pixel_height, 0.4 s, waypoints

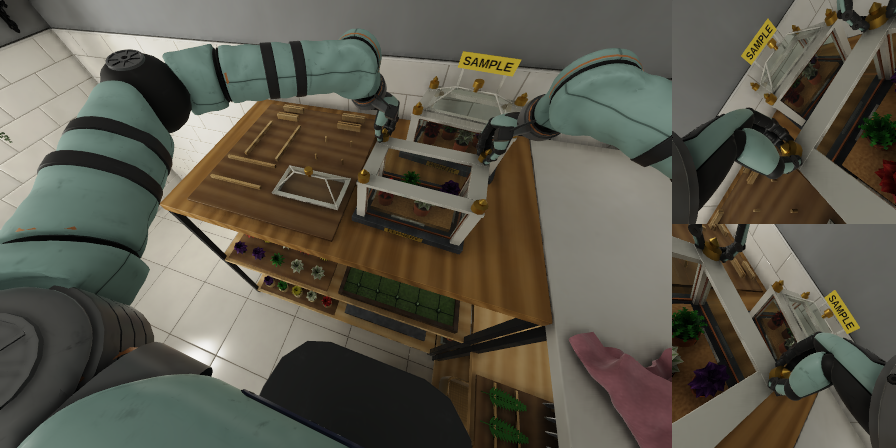R 291 343 382, 0 100 0, 3 0 100, 15, tips 14 28 104, 18 56 105, 3 57 105. L 90 343 473, 0 100 1, -63 1 -77, 16, tips 15 -25 104, 19 -55 105, 5 -53 105. Base. Head 20 47. Camera 492, -5 83 55, 100 6 0

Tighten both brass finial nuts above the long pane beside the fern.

R485155150500526500485t502524489i499485495m501489497 L383134149500525500484t500472487i498518493m499513495 B500500500 E499500
